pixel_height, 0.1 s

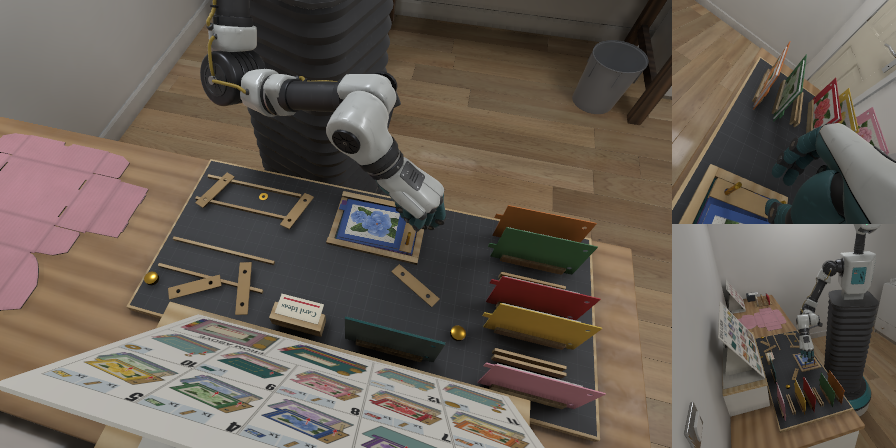R 125 633 414, 3 100 -2, 91 -3 -42, 21, tips 15 29 124, 24 65 125, 6 65 125, -10 40 66, -21 39 60. Base. Camera 725, -2 85 53, 100 3 0

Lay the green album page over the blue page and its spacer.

R420213102504513496495t500501500i500499500m500499500r500500499l500500499 B500500500
